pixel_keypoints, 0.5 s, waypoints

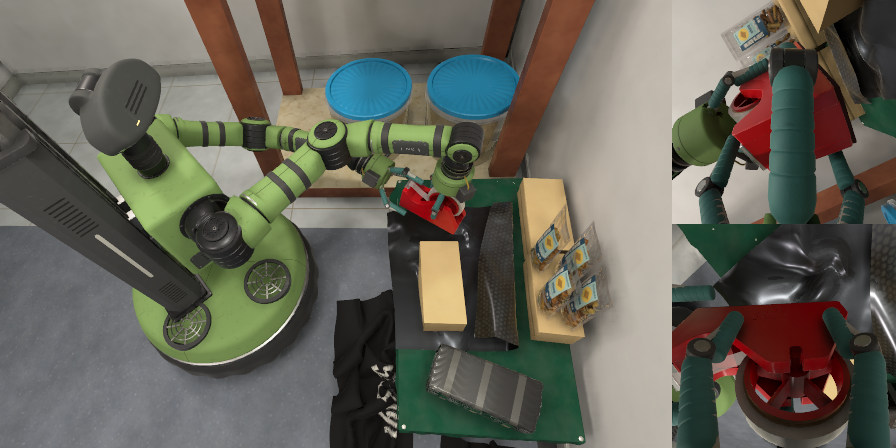R 266 -54 952, 5 46 89, 100 5 -8, 78. L 208 -75 969, 82 53 -21, -3 41 91, 100. Camera 984, -12 -51 -85

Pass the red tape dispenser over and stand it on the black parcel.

R616425495590465494621467496 L529412515563462513572427515
